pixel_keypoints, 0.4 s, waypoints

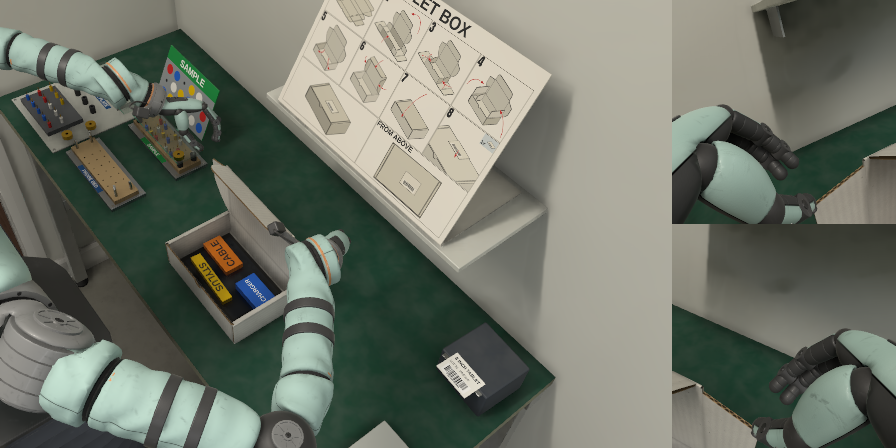R -31 50 1265, -37 25 89, 78 -44 45, 22, tips 13 22 104, 18 57 105, 4 57 105. L -252 -162 1417, 38 81 44, -79 53 -31, 23, tips 13 -22 104, 18 -57 105, 4 -57 105. Base. Camera 1216, 6 -65 -76

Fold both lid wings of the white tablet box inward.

R507517500471550499492532501t500500500i500500500m500500500 L353294506365386503384373507t500500500i500500500m500500500 B500500500
